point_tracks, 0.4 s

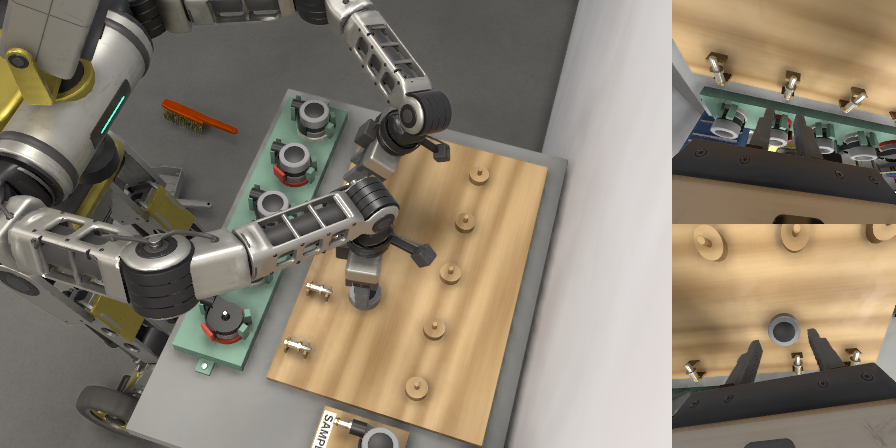R 47 85 1248, 0 53 85, -19 84 -52, 64. L 32 -94 1346, -47 33 82, -32 80 -50, 28. Base. Camera 1174, 0 -53 -85
0: (367.4, 238.4, 1.146)
1: (369.5, 254.5, 1.270)
2: (360.5, 301.9, 1.226)
10: (392.2, 137.3, 1.247)
11: (349.8, 178.3, 1.334)
12: (358.6, 156.1, 1.358)
base: (0.000, 0.000, 0.000)

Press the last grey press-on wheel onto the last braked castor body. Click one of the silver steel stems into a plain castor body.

0: (367.2, 240.9, 1.152)
1: (369.4, 256.7, 1.275)
2: (360.4, 303.9, 1.232)
10: (391.6, 140.6, 1.253)
11: (349.6, 181.3, 1.339)
12: (358.4, 159.1, 1.364)
